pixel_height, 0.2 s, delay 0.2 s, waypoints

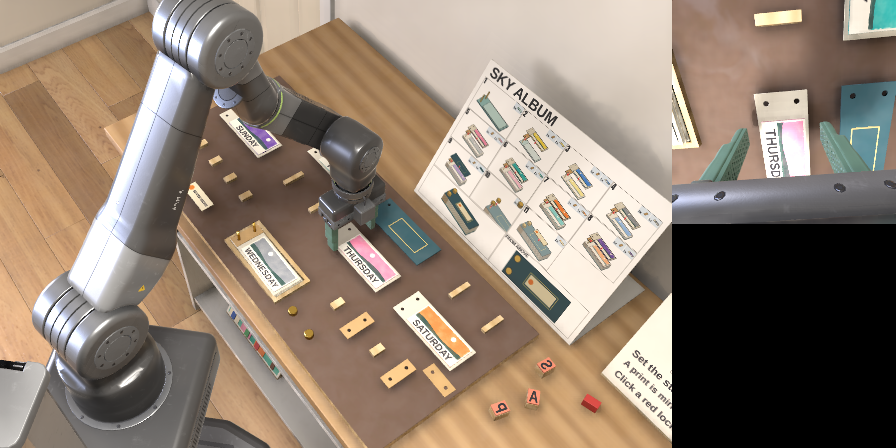R 28 1149 845, 0 100 0, 81 0 59, 72. Base. Camera 1208, 0 80 60, 100 0 0

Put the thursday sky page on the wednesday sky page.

R350238037500501500500 B500500500
